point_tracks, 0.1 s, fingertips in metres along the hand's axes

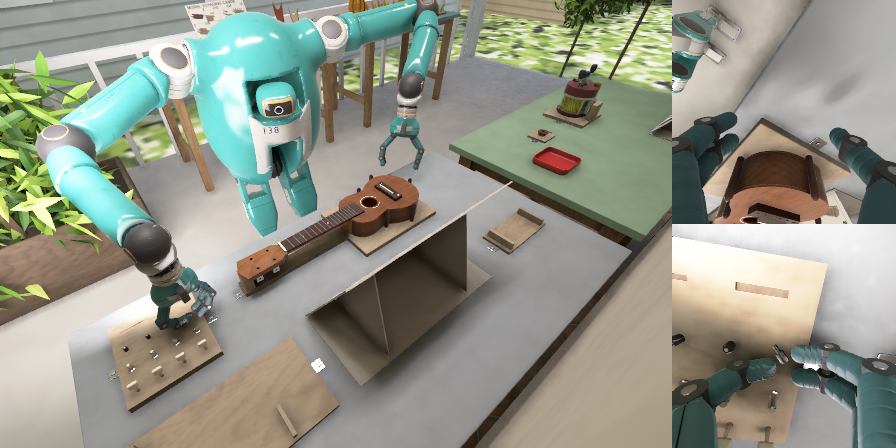R -319 206 725, 3 73 68, 66 -53 54, 13, tips 0 -16 129, 12 14 131, -12 14 131. L 209 -200 1067, -5 89 46, 95 18 -24, 89, tips 0 54 145, 12 -53 147, -12 -53 147. Base. Camera 646, -3 -73 -68
0: (171.9, 282.6, 0.644)
1: (185.4, 320.3, 0.717)
2: (198.5, 310.3, 0.734)
3 thumb: (0.000, -0.016, 0.129)
4 index: (0.012, 0.014, 0.131)
5 middle: (-0.012, 0.014, 0.131)
10: (404.1, 124.5, 1.012)
11: (415.5, 164.3, 1.054)
12: (382.2, 159.8, 1.080)
13 thumb: (0.000, 0.054, 0.145)
14 index: (0.012, -0.053, 0.147)
15 middle: (-0.012, -0.053, 0.147)
base: (0.000, 0.000, 0.000)

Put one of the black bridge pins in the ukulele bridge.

0: (171.8, 282.6, 0.644)
1: (185.7, 320.0, 0.717)
2: (198.1, 310.6, 0.733)
3 thumb: (0.000, -0.014, 0.130)
4 index: (0.012, 0.012, 0.131)
5 middle: (-0.012, 0.012, 0.131)
10: (404.1, 124.4, 1.012)
11: (415.4, 164.2, 1.054)
12: (382.1, 159.7, 1.080)
